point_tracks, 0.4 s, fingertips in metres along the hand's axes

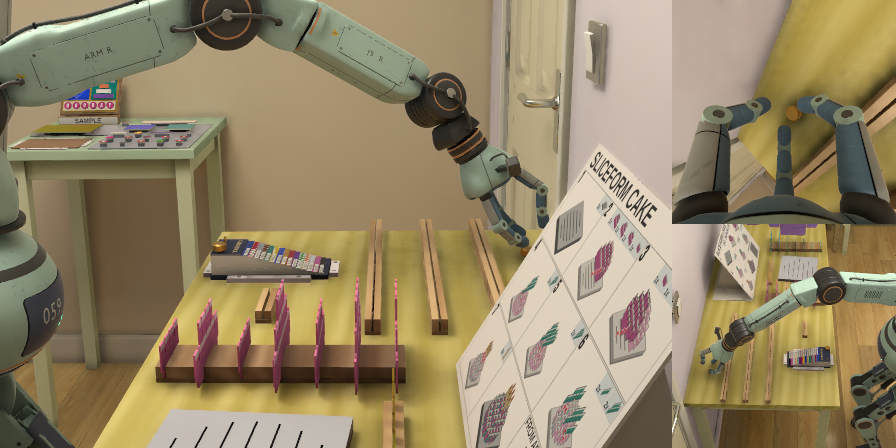R 301 9 1475, 59 79 16, -80 55 25, 36, tips 0 -26 147, 23 13 147, -22 13 146. Base. Camera 463, -2 -96 -27
0: (482.8, 168.0, 1.456)
1: (541.2, 219.1, 1.468)
2: (511.0, 238.6, 1.482)
3 thumb: (0.000, -0.026, 0.147)
4 index: (0.023, 0.013, 0.147)
5 middle: (-0.022, 0.013, 0.146)
base: (0.000, 0.000, 0.000)

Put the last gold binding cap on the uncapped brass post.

0: (485.7, 177.0, 1.464)
1: (543.8, 227.8, 1.476)
2: (513.7, 247.1, 1.490)
4 index: (0.023, 0.013, 0.146)
